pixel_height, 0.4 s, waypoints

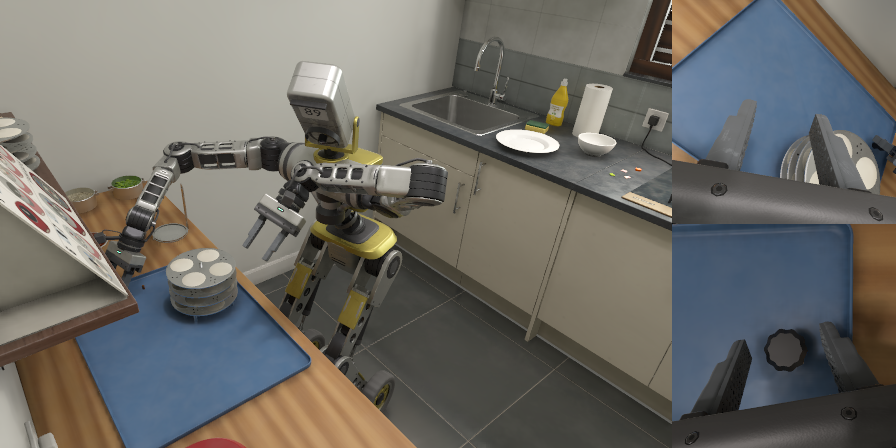R -589 888 1077, -35 82 -45, -79 0 62, 58. L -162 660 956, -52 67 -52, -84 -31 44, 46. Base. Camera 931, 2 52 85, 100 -3 0

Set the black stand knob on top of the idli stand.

R112290036 L256249271 B500500500
